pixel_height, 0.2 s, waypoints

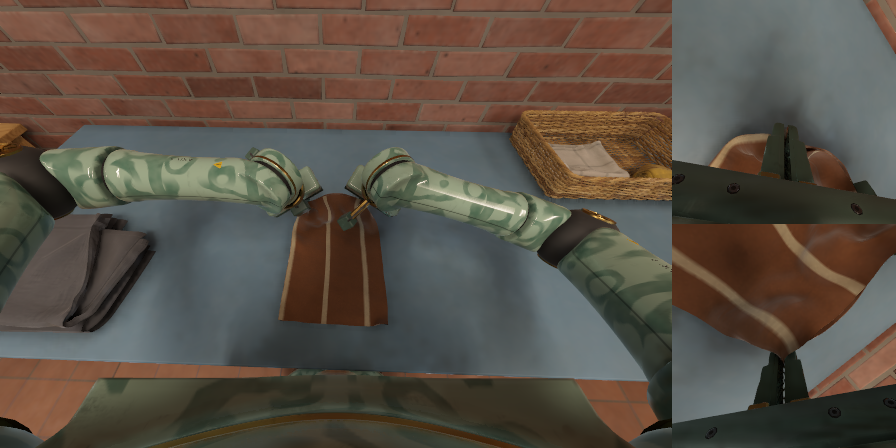R 71 408 351, -5 83 56, -84 -34 42, 4. L -78 407 347, 8 83 56, 86 -34 37, 3. Base. Head 0 56. Camera 500, 0 83 56, 100 0 0

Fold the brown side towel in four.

R365197091503499500502 L302198092503500500498 B500500500
